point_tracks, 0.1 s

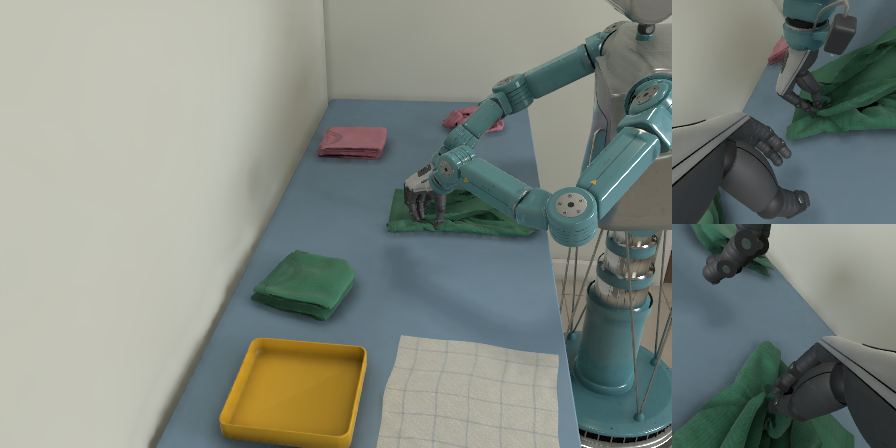R 224 -34 1846, 4 86 52, -100 2 5, 0, tips 14 38 125, 21 50 125, 4 49 127. L 226 -11 1676, 5 86 51, 57 40 -72, 45, tips 15 -17 124, 21 -77 125, 4 -77 125. Base. Camera 966, -4 -86 -52
0: (418.7, 170.8, 1.784)
1: (421.5, 210.4, 1.845)
2: (414.1, 210.5, 1.846)
3: (0.014, 0.038, 0.125)
4: (0.021, 0.050, 0.125)
5: (0.004, 0.049, 0.127)
10: (428.4, 174.9, 1.614)
11: (436.1, 223.8, 1.653)
12: (418.5, 213.4, 1.699)
13: (0.015, -0.017, 0.124)
14: (0.021, -0.077, 0.125)
15: (0.004, -0.077, 0.125)
base: (0.000, 0.000, 0.000)

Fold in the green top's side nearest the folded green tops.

0: (418.2, 170.7, 1.784)
1: (421.0, 210.3, 1.846)
2: (413.6, 210.5, 1.847)
3: (0.020, 0.077, 0.105)
4: (0.018, 0.028, 0.113)
5: (0.005, 0.035, 0.118)
